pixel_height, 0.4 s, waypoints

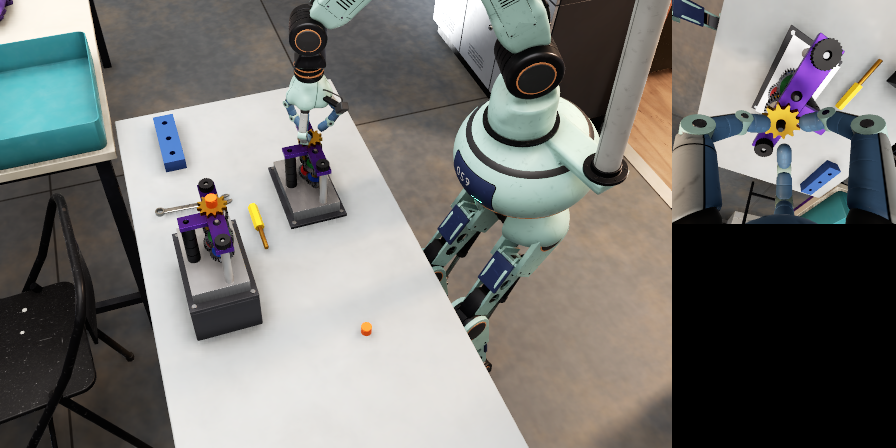R -49 981 1139, 0 100 0, -95 0 -31, 36, tips 0 -25 133, 23 13 133, -23 14 133. Base. Camera 1147, 0 75 67, 100 -1 0

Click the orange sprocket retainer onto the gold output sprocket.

R319151177500501499499t500495501i498499499m503498498 B500500500
